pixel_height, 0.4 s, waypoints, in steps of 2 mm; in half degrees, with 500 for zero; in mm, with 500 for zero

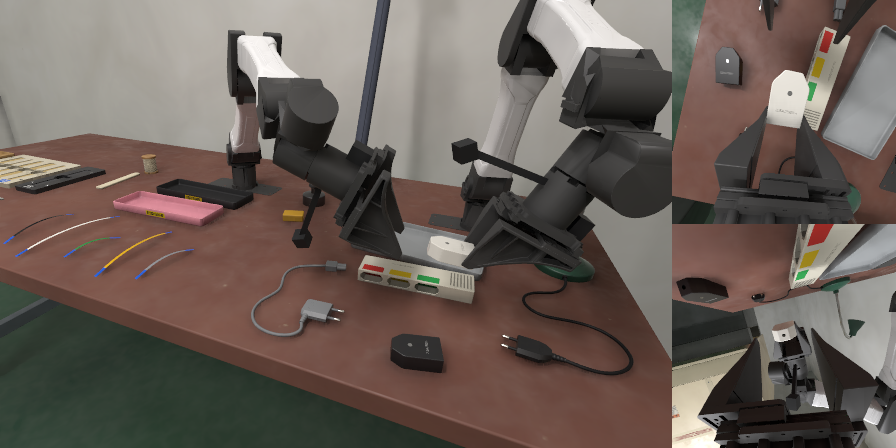R 90 229 456, 89 42 -16, 20 -6 98, 67. L 187 234 432, -40 91 8, 21 1 98, 39. Camera 1135, 2 42 91, 100 -4 0

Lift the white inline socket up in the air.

R435250450492500503500 L468252451500500500490
